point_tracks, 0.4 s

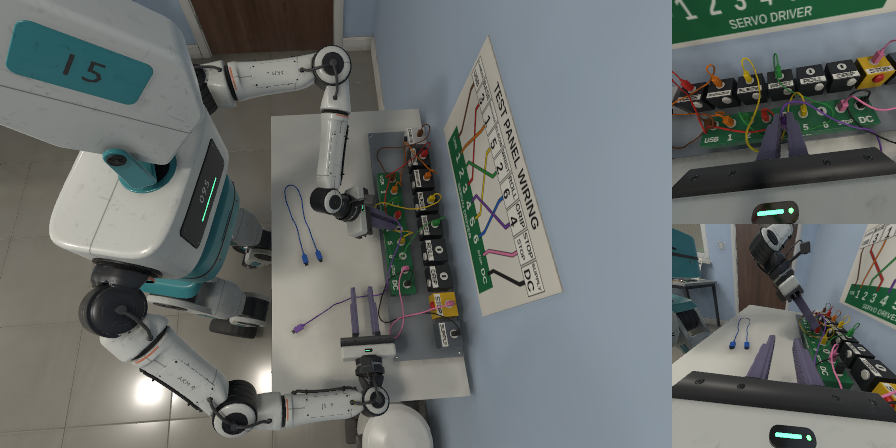R 67 180 953, -6 -86 51, 100 -6 3, 33. L 157 -1 1045, 70 21 68, 7 93 -36, 11. Base. Camera 1069, 1 -36 -93
0: (365.5, 338.1, 0.891)
1: (350.6, 292.2, 0.952)
2: (370.7, 290.9, 0.954)
10: (362.5, 213.0, 0.964)
11: (390.3, 227.6, 1.040)
12: (389.0, 217.6, 1.051)
base: (0.000, 0.000, 0.000)

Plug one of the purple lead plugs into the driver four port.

0: (365.6, 338.1, 0.892)
1: (350.6, 292.2, 0.952)
2: (370.7, 290.9, 0.954)
10: (373.5, 214.5, 0.979)
11: (399.7, 227.1, 1.057)
12: (398.9, 220.7, 1.064)
